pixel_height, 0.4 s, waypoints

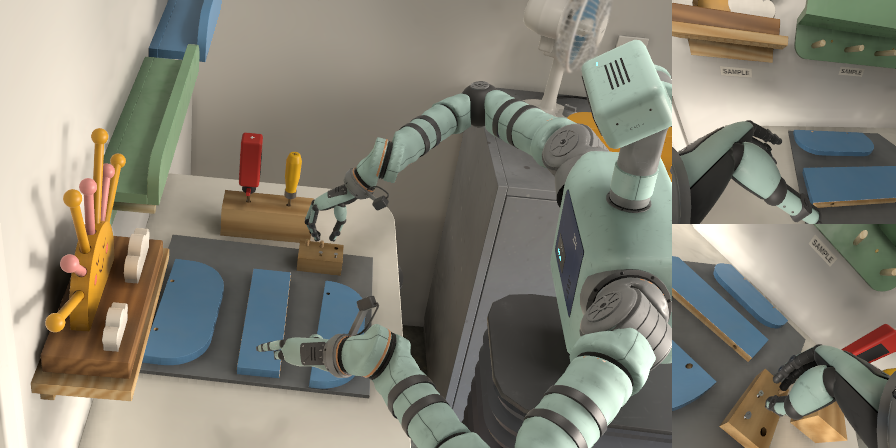R 95 1084 1508, -1 100 -7, -100 0 7, 17, tips 12 24 105, 20 54 105, 6 54 105. L 39 1030 1119, -18 64 75, 97 0 23, 61, tips 13 11 103, 13 -89 104, 5 -36 62. Base. Camera 1174, 6 57 82, 99 -11 0

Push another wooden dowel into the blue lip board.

R323226091507500500501t500500500i500501500m500500500 L290345144t499500500i500499500m500500500 B500500500
